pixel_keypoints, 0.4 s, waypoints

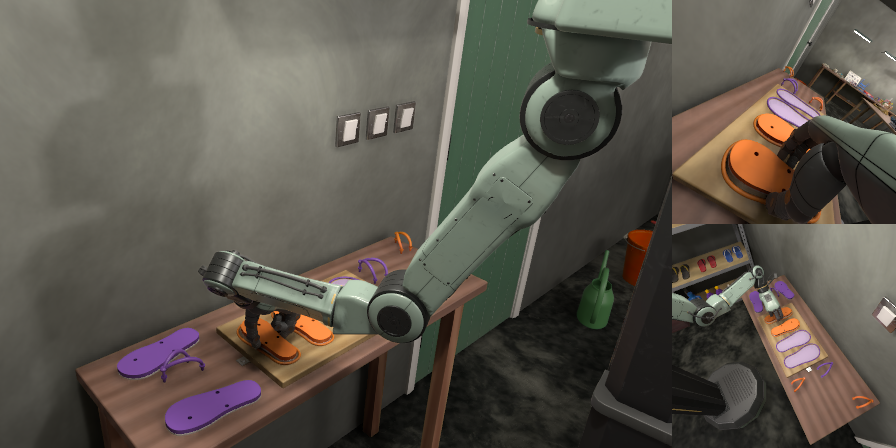R -149 249 1264, -9 86 50, 74 -28 61, 49, tips 19 21 149, 30 90 150, 8 87 149, -14 52 67. Camera 1616, 5 -90 -43

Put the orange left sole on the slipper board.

R435600500420674499446653502t500498500i500502500m500502500r500500500
